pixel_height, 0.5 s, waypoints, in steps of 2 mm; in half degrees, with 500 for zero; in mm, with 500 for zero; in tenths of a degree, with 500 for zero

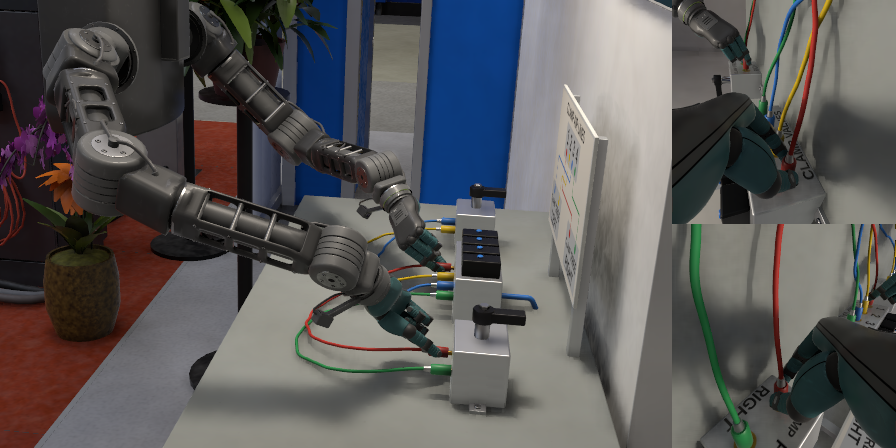R 166 625 1227, 79 55 -27, 4 39 92, 2, tips 16 35 124, 16 59 125, 7 45 62, -10 43 55. L 214 623 1572, 75 65 -12, 19 -3 98, 3, tips 15 -34 124, 16 -59 125, 7 -45 62, -10 -44 55. Base. Camera 1518, 1 33 94, 100 -3 0

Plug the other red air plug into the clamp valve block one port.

R440345451500500500498t503529486i505470485m500500500r500500500 L446261450500500500497t502469486i505530485m500500501r500500500 B500500500
